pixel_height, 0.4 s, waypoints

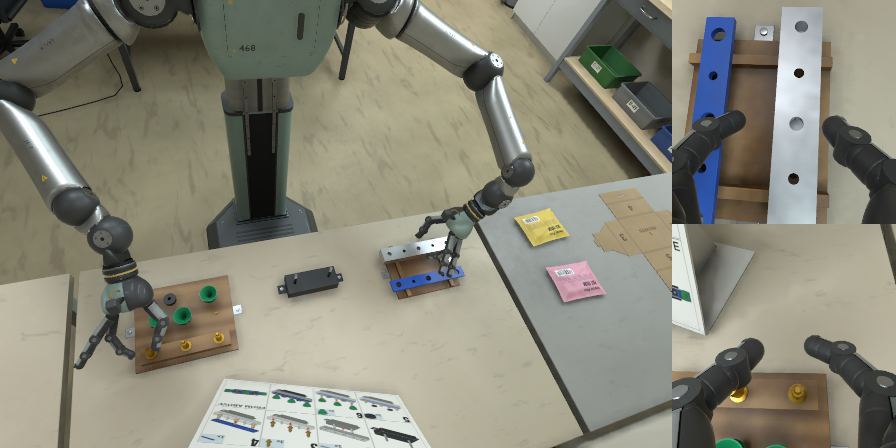R -270 828 188, 28 61 -74, -94 1 -35, 29, tips 0 -24 145, 23 103 129, 0 22 147, -23 102 129. L 399 895 516, -57 78 -26, -27 11 96, 56, tips 0 38 145, 23 -103 129, 0 -36 147, -23 -103 129. Base. Camera 972, 13 84 53, 99 -15 0

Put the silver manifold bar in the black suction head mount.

R141347143499499502499t500499500i500500500m500500500r500500500 L419247043500500500485t500491500i500499499m500509500r500499499 B500501500
